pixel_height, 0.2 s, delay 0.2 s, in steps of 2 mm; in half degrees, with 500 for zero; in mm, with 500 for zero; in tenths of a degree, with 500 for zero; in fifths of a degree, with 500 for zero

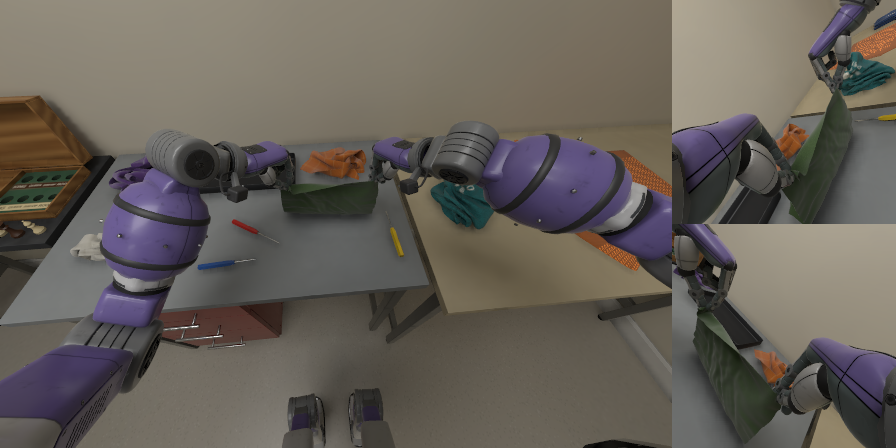R 96 369 390, -13 97 22, -48 -25 84, 0, tips 15 48 122, 25 50 126, 5 36 119, -10 43 56. L -115 368 372, 15 97 20, -56 25 -79, 0, tips 15 -42 123, 17 -54 124, 7 -45 63, -10 -43 56. Base. Head -5 55. Camera 1341, 0 82 57, 100 0 0

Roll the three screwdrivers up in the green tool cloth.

R377200469495500497500t503522489i494483492m499498498r500500500 L287205470496500503500t503477489i504523488m500500500r500500500
